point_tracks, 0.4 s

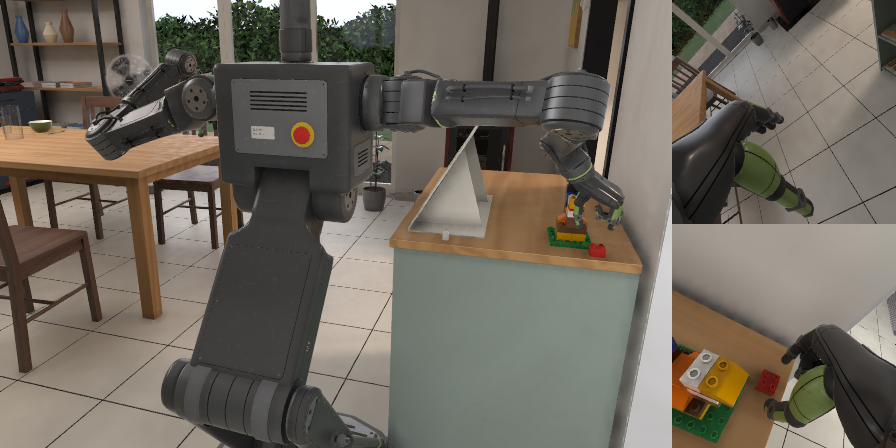R 580 -1 1218, 7 83 55, 96 10 -27, 32, tips 15 14 124, 15 79 125, 6 43 74, -10 40 66, -22 39 60. L -368 -279 1624, 0 95 31, -35 29 -89, 96, tips 15 12 123, 21 -106 124, 4 -106 125, -13 -107 122, -28 -104 102. Base. Camera 1265, 0 -95 -31
0: (606.3, 175.3, 1.152)
1: (582.5, 221.4, 1.225)
2: (607.8, 223.7, 1.211)
3: (0.015, 0.014, 0.124)
4: (0.015, 0.079, 0.125)
5: (0.006, 0.043, 0.074)
6: (-0.010, 0.040, 0.066)
7: (-0.022, 0.039, 0.060)
10: (208.2, 87.7, 1.587)
11: (200.3, 132.0, 1.572)
12: (221.6, 126.6, 1.676)
13: (0.015, 0.012, 0.123)
14: (0.021, -0.106, 0.124)
15: (0.004, -0.106, 0.125)
16: (-0.013, -0.107, 0.122)
17: (-0.028, -0.104, 0.102)
base: (0.000, 0.000, 0.000)

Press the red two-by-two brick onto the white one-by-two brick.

0: (612.0, 181.5, 1.151)
1: (587.8, 226.0, 1.228)
2: (613.0, 228.4, 1.214)
5: (0.006, 0.044, 0.074)
10: (208.2, 87.7, 1.587)
11: (200.3, 131.9, 1.573)
12: (221.7, 126.5, 1.676)
base: (0.000, 0.000, -0.001)
